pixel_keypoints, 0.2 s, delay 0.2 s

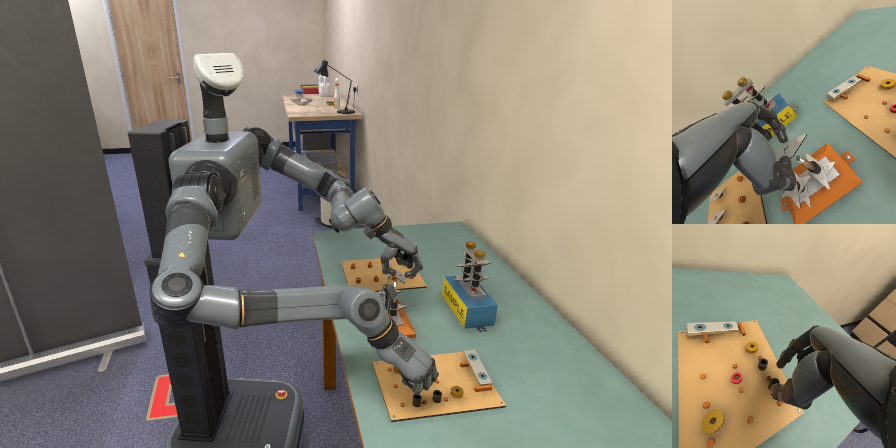R 171 329 919, 14 74 65, 77 33 -54, 13, tips 16 26 123, 25 67 125, 6 44 75, -13 40 66. L 172 138 1154, -2 93 36, -100 0 -6, 11, tips 17 -27 108, 25 -64 110, 6 -45 64, -14 -43 57. Base. Camera 754, 0 -91 -40

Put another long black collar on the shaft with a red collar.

R576701495572740497587756491t500500500i500500500m500500500r500500500 L566513500559575500567575499t502491496i499510495m500500500r500500500 B500500500
